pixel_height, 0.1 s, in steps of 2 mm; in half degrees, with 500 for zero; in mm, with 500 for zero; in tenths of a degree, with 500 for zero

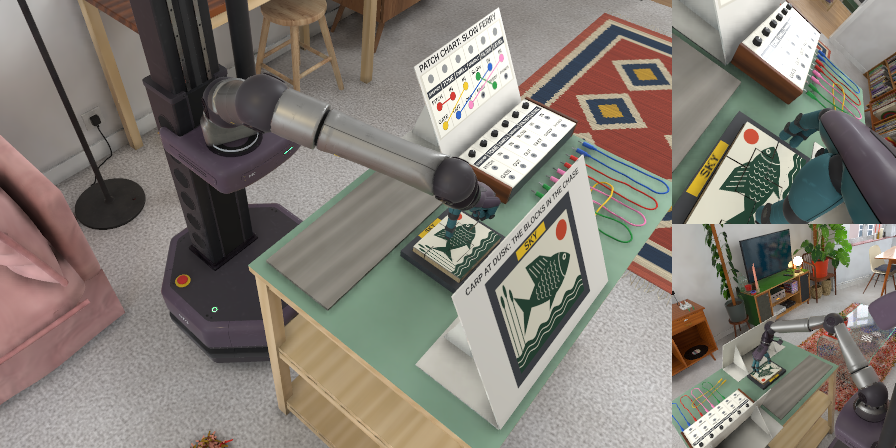R 269 889 767, 0 100 -1, 70 1 71, 78, tips 15 1 125, 24 93 126, 6 93 125, -10 40 64, -21 39 58. Base. Camera 1725, 0 76 65, 100 -1 0

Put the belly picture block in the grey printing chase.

R477216442500500500516t500492500i500508500m500508500r500500501l500500501 B500500500
